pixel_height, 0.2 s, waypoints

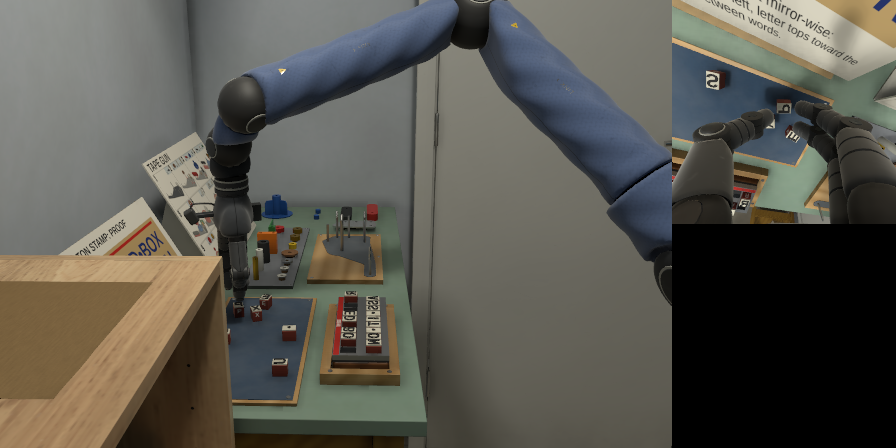R -188 450 1104, -1 100 6, -26 -7 96, 26, tips 0 -25 177, 15 23 178, -15 23 178. Base. Camera 523, 0 29 96, 100 1 0

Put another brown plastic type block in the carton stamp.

R237286067499498501501t500499501i500500500m500500500 B500500500
